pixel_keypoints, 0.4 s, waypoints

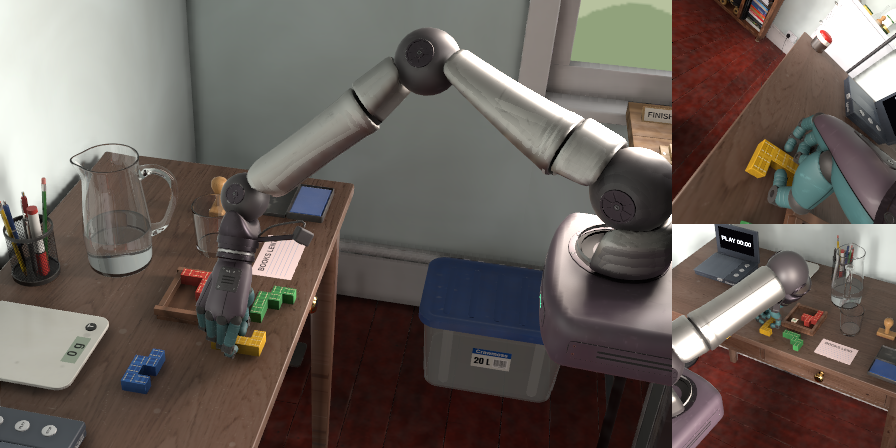R -158 193 1459, -3 83 55, -21 53 -82, 14, tips 17 26 107, 17 67 108, 6 43 74, -10 40 66, -21 39 59. Camera 977, 3 -83 -55

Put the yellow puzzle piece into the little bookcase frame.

R398590500402673497398687502t500504500i501490500m500500499r500500500l500500500
